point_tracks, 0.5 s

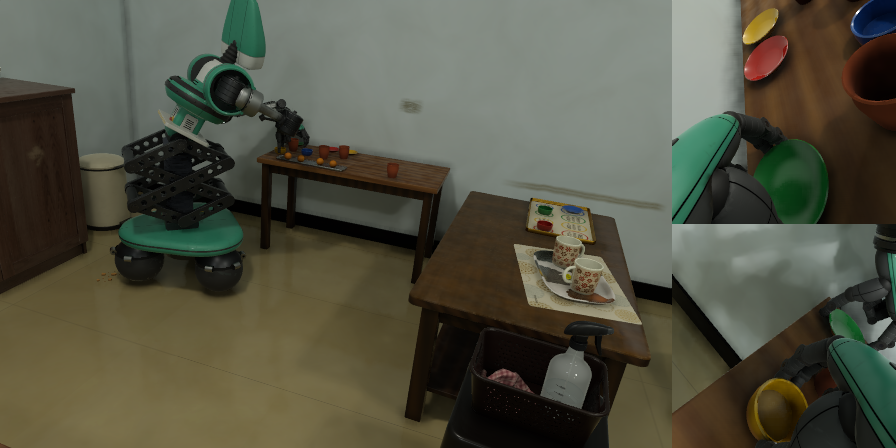R -287 -386 2631, -8 92 38, 0 -38 93, 52, tips 16 14 124, 24 80 126, 7 81 126, -10 40 60, -21 39 54. L -216 -444 2812, -8 92 39, -98 -14 12, 80, tips 15 0 125, 24 -96 126, 6 -95 125, -10 -42 58, -22 -41 53. Base. Camera 1183, 8 -92 -38
0: (280.0, 124.5, 2.586)
1: (278.3, 149.5, 2.597)
2: (279.7, 146.1, 2.664)
3: (0.016, 0.014, 0.124)
4: (0.024, 0.080, 0.126)
5: (0.007, 0.081, 0.126)
6: (-0.010, 0.040, 0.060)
7: (-0.021, 0.039, 0.054)
10: (296.8, 120.3, 2.765)
11: (286.8, 141.0, 2.818)
12: (304.6, 143.1, 2.805)
13: (0.015, 0.000, 0.125)
14: (0.024, -0.096, 0.126)
15: (0.006, -0.095, 0.125)
16: (-0.010, -0.042, 0.058)
17: (-0.022, -0.041, 0.053)
base: (0.000, 0.000, 0.000)

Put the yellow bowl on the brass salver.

0: (284.1, 108.5, 2.545)
1: (281.8, 133.5, 2.564)
2: (284.5, 131.3, 2.616)
3: (0.016, 0.021, 0.124)
4: (0.024, 0.076, 0.125)
5: (0.007, 0.078, 0.124)
6: (-0.010, 0.041, 0.058)
7: (-0.021, 0.040, 0.053)
10: (300.3, 105.2, 2.730)
11: (291.2, 127.0, 2.773)
12: (306.9, 128.1, 2.780)
13: (0.015, -0.005, 0.125)
14: (0.024, -0.092, 0.126)
15: (0.006, -0.094, 0.125)
16: (-0.011, -0.042, 0.058)
17: (-0.021, -0.041, 0.053)
